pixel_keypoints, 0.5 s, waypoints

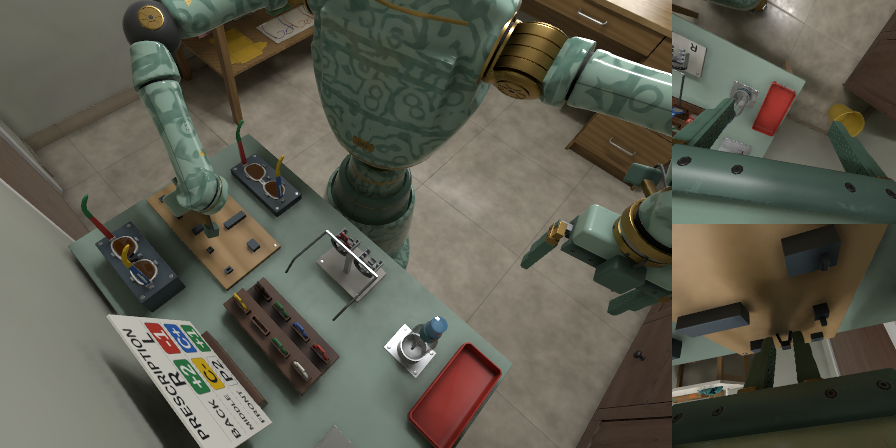R -350 -68 855, -51 -4 86, -71 59 -39, 21. L 319 78 497, -6 50 86, 85 48 -22, 110. Base. Camera 759, 6 -50 -86

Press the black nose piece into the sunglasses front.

R358452500353451495346459505 L802524500 B500500500
